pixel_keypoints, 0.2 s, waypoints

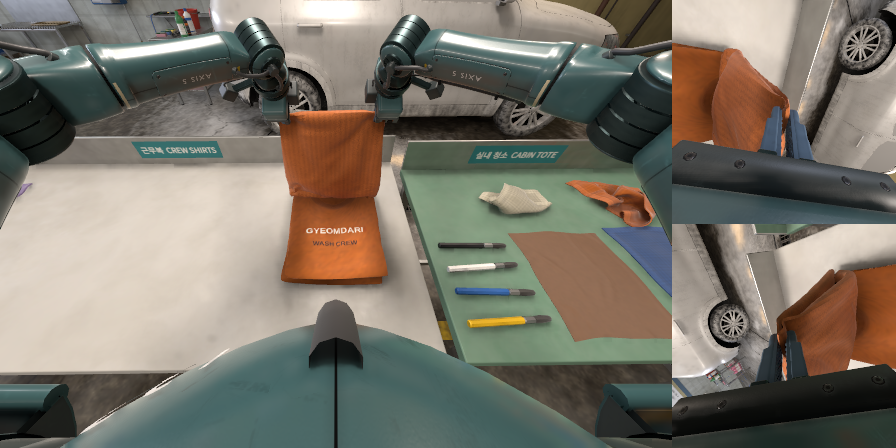R 104 -268 571, -2 2 100, 1 100 -2, 7. L -124 -264 573, -2 3 100, -1 -100 3, 7. Base. Head 0 48. Camera 1392, 0 -67 -74

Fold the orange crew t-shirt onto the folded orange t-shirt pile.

R554304487542341489542352490 L437306485449343488449355488 B500501500 E499500
